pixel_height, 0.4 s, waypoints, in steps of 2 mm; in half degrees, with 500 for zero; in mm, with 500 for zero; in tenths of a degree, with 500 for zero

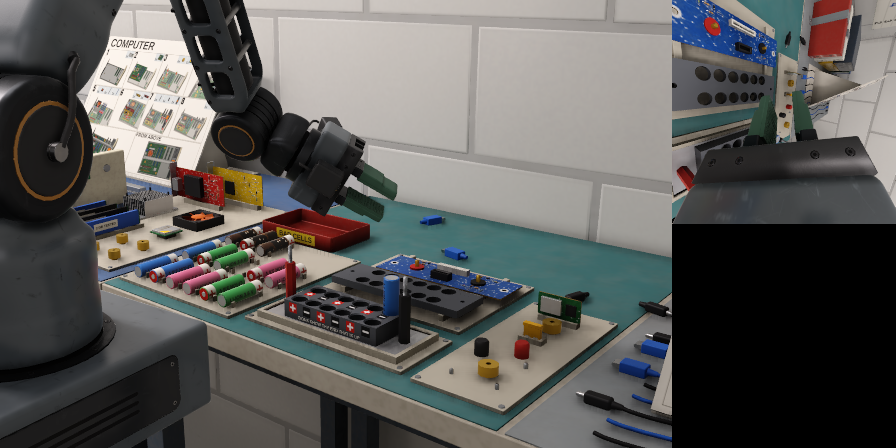R 53 277 1020, 86 50 -4, 50 -86 -11, 22. Base. Camera 1213, 0 29 96, 100 1 0

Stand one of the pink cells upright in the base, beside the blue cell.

R353197464453440495500 B500500500
